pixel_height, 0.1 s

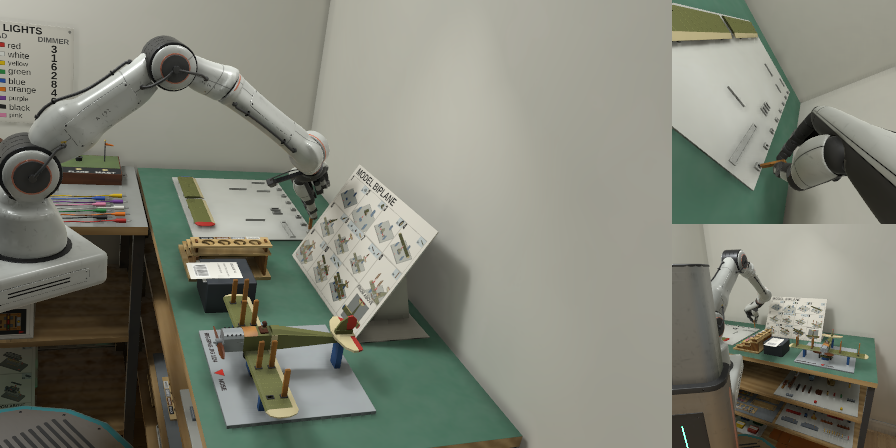R 45 719 1820, 37 90 22, -32 -10 94, 0, tips 22 57 176, 24 78 178, 9 62 92, -14 58 82, -31 58 74. Base. Camera 793, 6 38 92, 99 -16 0

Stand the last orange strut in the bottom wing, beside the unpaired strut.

R313198114500500500500t501516494i502485494m500501497r499502498l500501498 B500500500
